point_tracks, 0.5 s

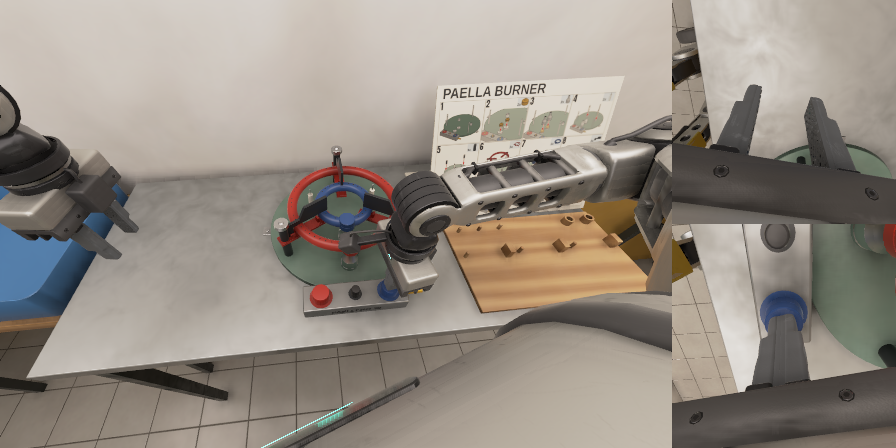R 101 106 460, -1 62 78, -26 -76 60, 0. L -327 22 379, 0 62 78, 4 -78 62, 38. Base. Head -22 52. Camera 1343, 0 -62 -78
0: (405.5, 244.9, 0.366)
1: (392.9, 286.3, 0.454)
2: (388.5, 276.4, 0.466)
10: (46.1, 176.3, 0.286)
11: (128.1, 222.6, 0.397)
12: (106.0, 254.2, 0.361)
base: (0.000, 0.000, 0.000)
head: (-0.383, 0.899)

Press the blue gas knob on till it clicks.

0: (402.6, 251.4, 0.382)
1: (391.1, 290.9, 0.469)
2: (386.9, 281.0, 0.482)
10: (47.2, 175.8, 0.287)
11: (128.6, 222.2, 0.398)
12: (106.6, 253.6, 0.362)
